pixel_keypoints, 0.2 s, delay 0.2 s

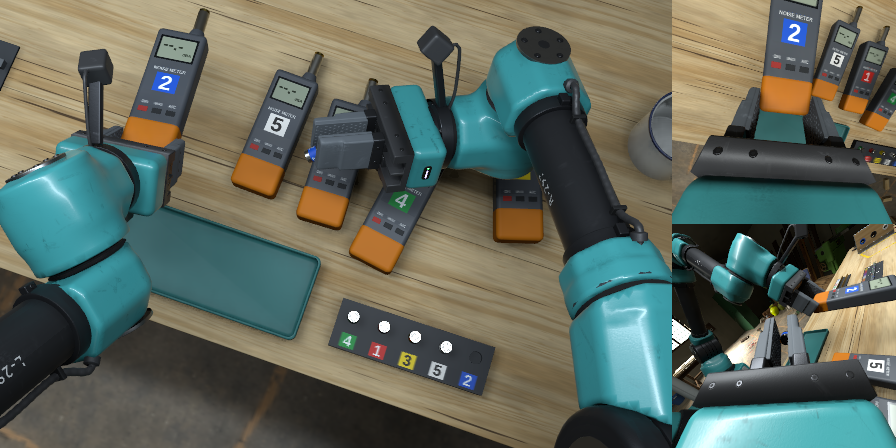R -9 -77 765, -97 10 -22, -22 -79 58, 12. L -195 -72 812, 13 -33 94, 98 21 -6, 55. Camera 920, 0 -21 -98

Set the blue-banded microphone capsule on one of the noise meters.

R607364500493394502487362498 L296432541350372536289378529
